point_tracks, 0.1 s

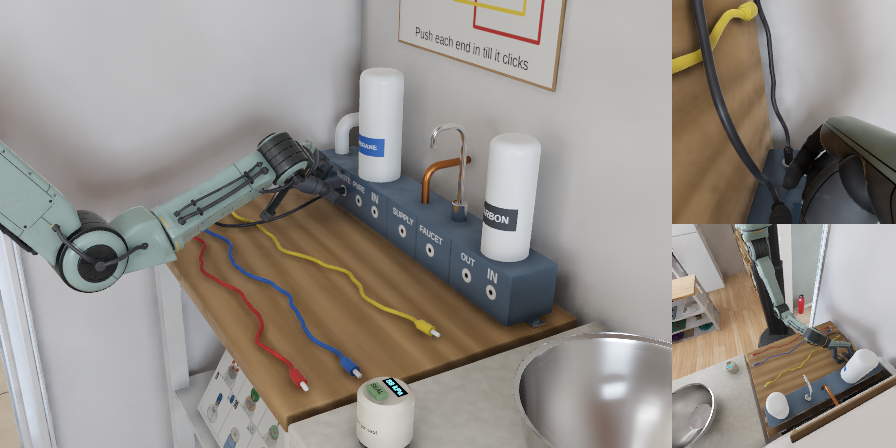R -11 -67 1498, 64 38 67, -46 -50 73, 10, tips 23 36 129, 24 77 130, 8 53 84, -14 49 78. Base. Camera 1465, 0 -91 -41
0: (287.4, 162.7, 1.418)
1: (332.8, 192.6, 1.487)
2: (325.9, 185.5, 1.509)
3: (0.023, 0.036, 0.129)
4: (0.024, 0.077, 0.130)
5: (0.008, 0.053, 0.084)
6: (-0.014, 0.049, 0.078)
base: (0.000, 0.000, 0.000)

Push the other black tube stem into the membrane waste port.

0: (279.2, 151.3, 1.403)
1: (325.0, 183.5, 1.471)
2: (317.5, 175.3, 1.495)
3: (0.022, 0.034, 0.129)
4: (0.023, 0.079, 0.131)
5: (0.008, 0.053, 0.090)
6: (-0.014, 0.048, 0.080)
